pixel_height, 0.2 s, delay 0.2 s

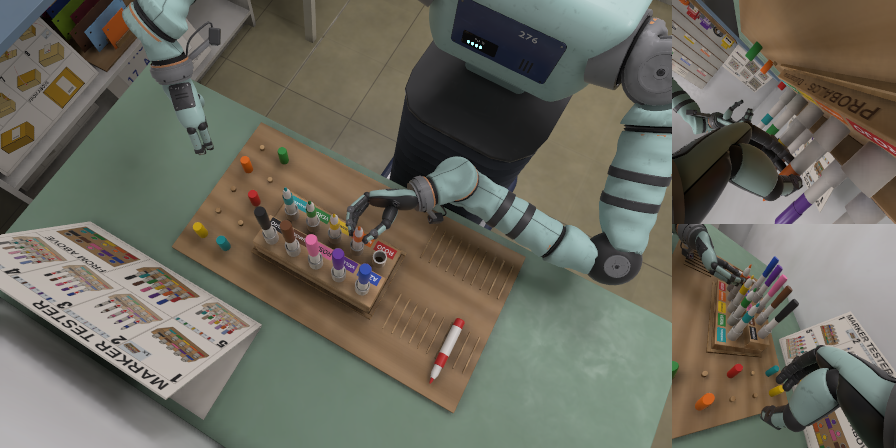R -243 742 436, 0 100 0, 23 0 -97, 30, tips 13 18 105, 18 61 106, 4 61 105. L 30 806 272, -55 1 -84, 84 2 -55, 14, tips 12 -26 105, 18 -53 106, 3 -53 106. Base. Camera 922, -2 94 34, 100 2 0

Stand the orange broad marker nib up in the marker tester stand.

R204134180500500500499t500501499i500499500m500500500 L359233114500500500503t500501500i500499500m500498500 B500500500
